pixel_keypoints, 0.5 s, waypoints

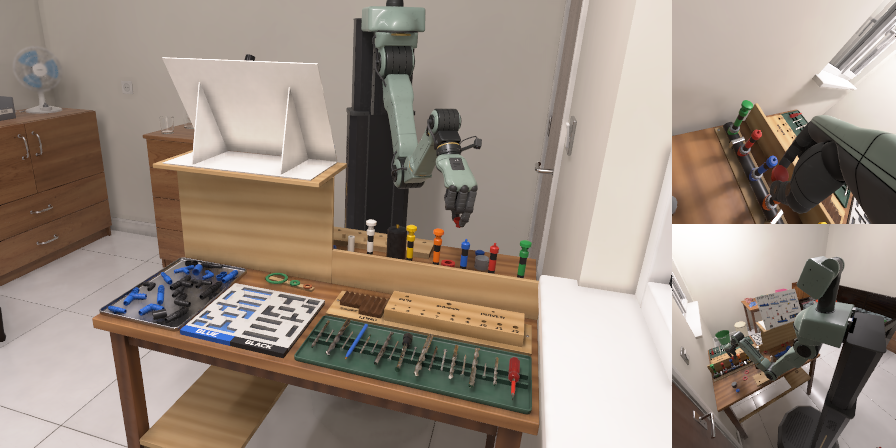R 324 -17 1362, -3 93 36, 15 36 -92, 11, tips 20 36 148, 21 77 150, 8 54 76, -14 52 67. Base. Camera 642, 2 -94 -35

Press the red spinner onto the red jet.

R663434455655501452658505459t501510498i501490497m500499501r500500500 B500500500
